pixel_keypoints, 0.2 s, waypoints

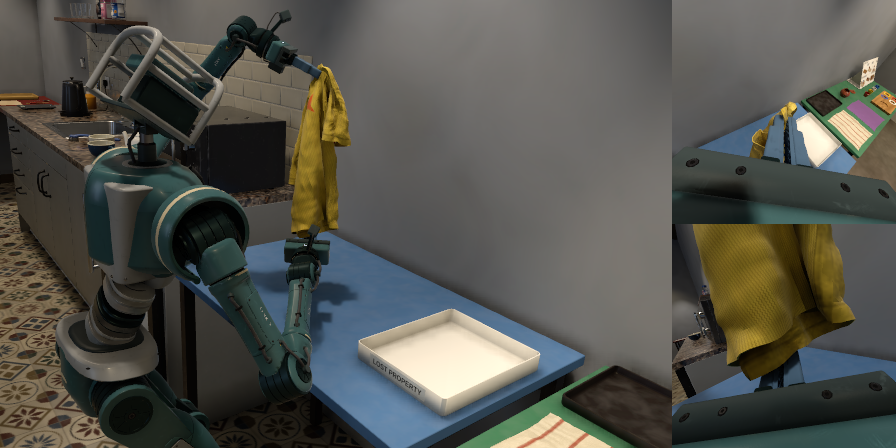R -66 24 1567, 6 -47 88, 100 6 -4, 3. L -49 -375 1466, 88 48 5, -11 30 -95, 4. Base. Camera 1507, 5 -95 -31

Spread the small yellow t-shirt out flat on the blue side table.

R475535473472506478484506479 L433242510475279513476278508 B500500500
